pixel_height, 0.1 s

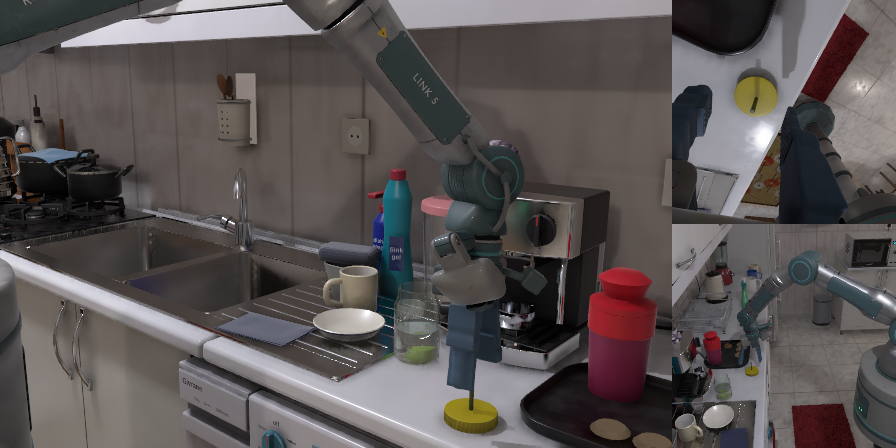R 156 364 783, -7 99 -10, -53 -13 -84, 80. Camera 439, 0 21 98, 100 0 0

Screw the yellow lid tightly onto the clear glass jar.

R462376076500500500500
